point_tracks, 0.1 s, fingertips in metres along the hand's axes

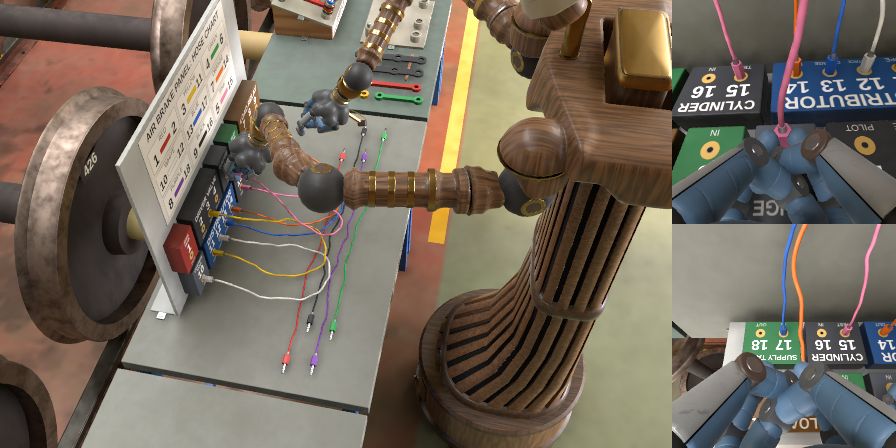R -83 -296 2207, -53 45 72, -73 19 -65, 0, tips 0 28 136, -29 2 100, 0 28 179, -27 0 179. L -288 -146 2089, -39 50 78, 43 84 -33, 0, tips 0 -28 134, -29 -2 100, 6 -14 173, -11 7 173. Base. Camera 1705, -4 -64 -77
0: (328.4, 107.9, 2.120)
1: (311.1, 129.0, 2.213)
2: (306.3, 129.7, 2.200)
3 thumb: (0.000, 0.028, 0.136)
4 index: (-0.029, 0.002, 0.100)
5 middle: (0.000, 0.028, 0.179)
6 ring: (-0.027, 0.000, 0.179)
10: (250.4, 151.2, 1.996)
11: (240.0, 177.1, 2.086)
12: (237.4, 171.6, 2.092)
13 thumb: (0.000, -0.028, 0.134)
14 index: (-0.029, -0.002, 0.100)
15 middle: (0.006, -0.014, 0.173)
16 ring: (-0.011, 0.007, 0.173)
base: (0.000, 0.000, 0.000)

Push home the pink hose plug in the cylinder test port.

0: (328.1, 108.0, 2.120)
1: (310.8, 129.1, 2.214)
2: (306.0, 129.8, 2.201)
3 thumb: (0.000, 0.035, 0.122)
4 index: (-0.025, 0.000, 0.114)
10: (248.2, 151.2, 1.995)
11: (237.7, 177.0, 2.085)
12: (235.2, 171.5, 2.091)
13 thumb: (0.000, -0.034, 0.122)
14 index: (-0.025, 0.000, 0.113)
15 middle: (-0.004, -0.004, 0.167)
16 ring: (-0.003, -0.003, 0.167)
